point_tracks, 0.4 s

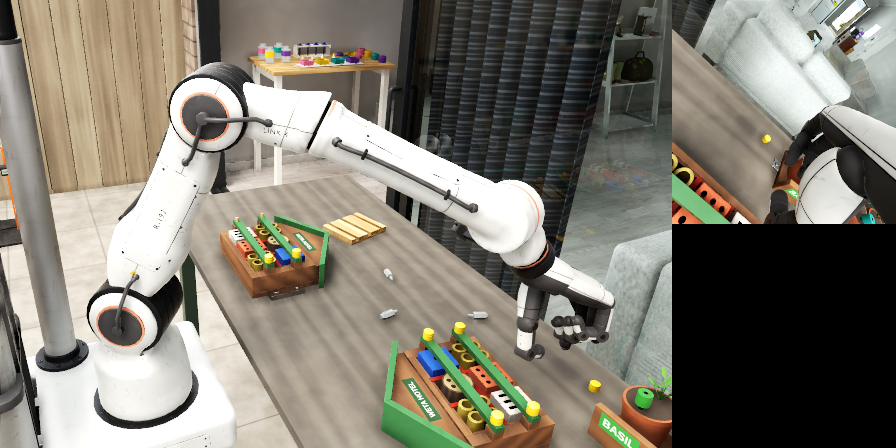R 346 209 956, 3 96 29, 90 -16 42, 21, tips 24 36 155, 24 97 157, 9 62 105, -14 57 94, -30 55 85. Base. Camera 720, 4 -90 -44
0: (557.4, 284.0, 0.921)
1: (541.9, 356.8, 0.948)
2: (561.2, 350.4, 0.965)
3: (0.024, 0.036, 0.155)
4: (0.024, 0.097, 0.157)
5: (0.009, 0.062, 0.105)
6: (-0.014, 0.057, 0.094)
7: (-0.030, 0.055, 0.085)
base: (0.000, 0.000, 0.000)

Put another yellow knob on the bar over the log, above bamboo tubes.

0: (594.0, 273.7, 0.975)
1: (588.8, 346.0, 0.990)
2: (603.5, 338.1, 1.011)
4: (0.024, 0.096, 0.156)
